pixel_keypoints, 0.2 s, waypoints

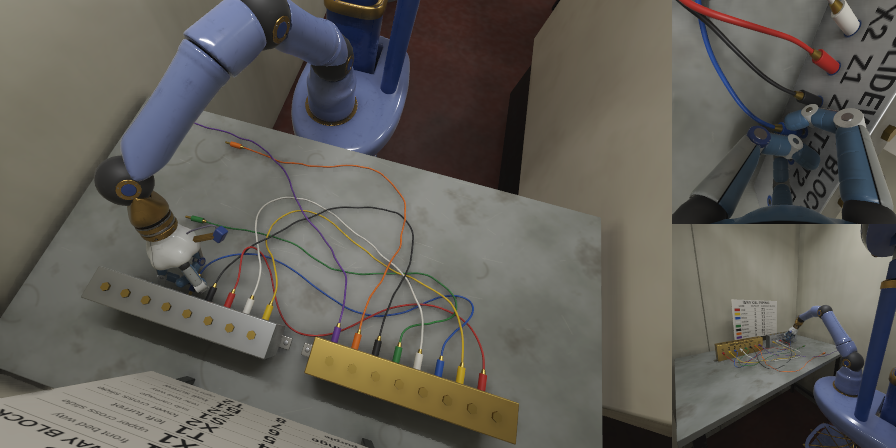R -278 121 621, 14 74 66, -38 66 -65, 19, tips 0 28 102, 11 3 130, -13 2 130. Base. Camera 676, 2 -35 -94

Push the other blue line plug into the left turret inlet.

R332529497367583491358596507t500500500i489501493m509501496 B500500500
